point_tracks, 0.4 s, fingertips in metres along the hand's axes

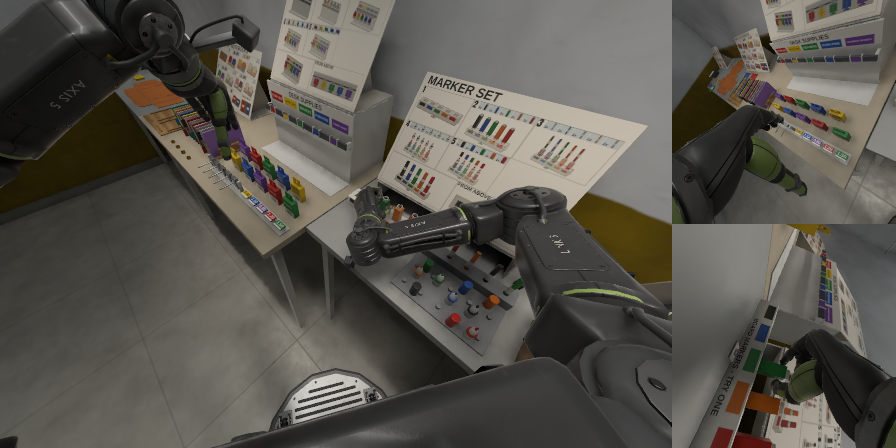R 137 -63 645, 74 -24 63, -59 -69 42, 15, tips 15 25 124, 15 67 125, 7 45 64, -10 42 57, -22 41 52. L -211 -171 444, 0 66 75, 21 74 -64, 96, tips 15 12 123, 21 -106 124, 4 -106 125, -13 -107 122, -28 -104 102. Base. Camera 523, 0 -66 -75
0: (353.9, 209.8, 0.570)
1: (386.6, 205.2, 0.638)
2: (378.3, 197.3, 0.653)
3 thumb: (0.015, 0.025, 0.124)
4 index: (0.015, 0.067, 0.125)
5 middle: (0.007, 0.045, 0.064)
6 ring: (-0.010, 0.042, 0.057)
7 little: (-0.022, 0.041, 0.052)
10: (201.0, 64.6, 0.353)
11: (225.3, 152.4, 0.406)
12: (230.7, 123.5, 0.481)
13 thumb: (0.015, 0.012, 0.123)
14 index: (0.021, -0.106, 0.124)
15 middle: (0.004, -0.106, 0.125)
16 ring: (-0.013, -0.107, 0.122)
17 little: (-0.028, -0.104, 0.102)
base: (0.000, 0.000, 0.000)

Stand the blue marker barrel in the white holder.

0: (354.4, 206.5, 0.558)
1: (387.5, 203.2, 0.627)
2: (378.9, 194.9, 0.642)
4 index: (0.015, 0.069, 0.125)
5 middle: (0.006, 0.043, 0.072)
6 ring: (-0.010, 0.040, 0.063)
7 little: (-0.021, 0.039, 0.057)
10: (201.0, 64.6, 0.353)
11: (225.4, 152.4, 0.406)
12: (230.7, 123.5, 0.481)
